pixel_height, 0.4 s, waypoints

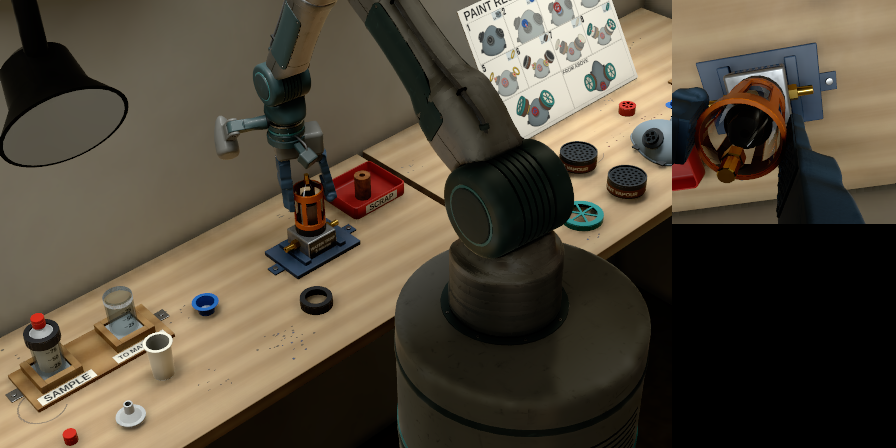R -144 1161 1629, 0 100 0, -97 -1 -24, 57. Base. Camera 1279, -3 60 80, 100 6 0

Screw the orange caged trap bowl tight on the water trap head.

R292201117501504500510 B500500500
